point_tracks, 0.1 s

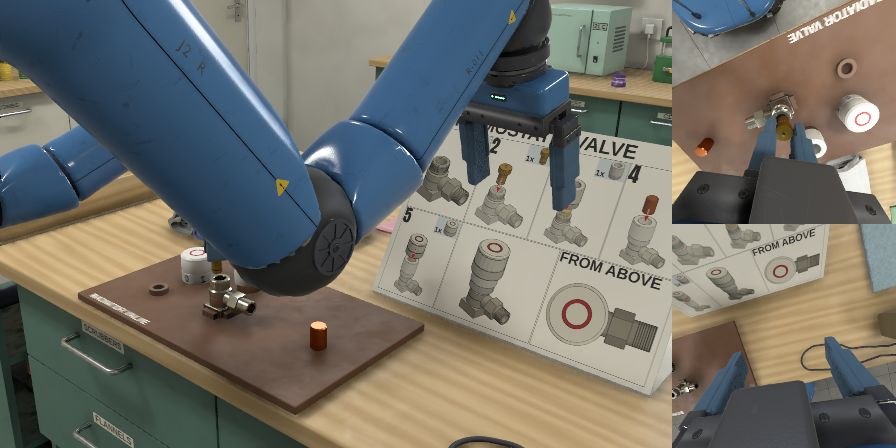R 192 -44 780, 18 83 53, 69 28 -67, 94. L -163 32 1014, -1 93 36, -28 -35 90, 20. Camera 503, 1 -93 -36
0: (512.1, 73.8, 0.716)
1: (474.1, 168.0, 0.818)
2: (567.1, 194.7, 0.741)
10: (210.9, 161.7, 0.971)
11: (213.1, 241.2, 1.032)
12: (217.1, 252.3, 0.996)

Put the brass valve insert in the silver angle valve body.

0: (511.8, 73.7, 0.716)
1: (473.9, 168.0, 0.818)
2: (566.8, 194.6, 0.742)
10: (214.0, 161.6, 0.969)
11: (215.4, 244.2, 1.020)
12: (220.4, 249.4, 1.004)
